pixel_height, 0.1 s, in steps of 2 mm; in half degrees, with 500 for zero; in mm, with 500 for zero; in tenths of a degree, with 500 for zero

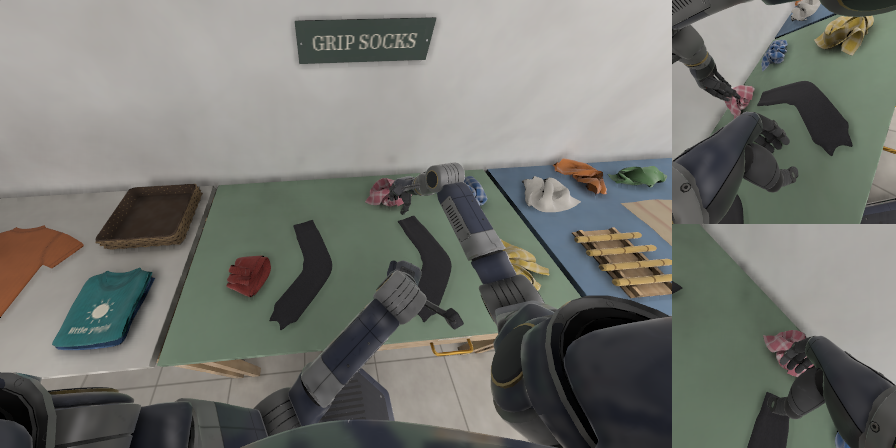R 214 570 530, 0 100 0, -31 0 95, 52, tips 15 13 124, 21 81 126, 4 80 125, -13 81 122, -28 83 109. L 178 589 230, 0 100 0, -50 0 -86, 36, tips 15 -21 124, 21 -72 126, 4 -73 125, -12 -73 122, -28 -75 109. Base. Camera 1492, 0 79 61, 100 0 0

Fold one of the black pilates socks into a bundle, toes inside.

R397203461500500500500t500499500i500500500m500500500r500500500l500500500 L401290452500500500500t500500500m500500500l500500500 B501460500
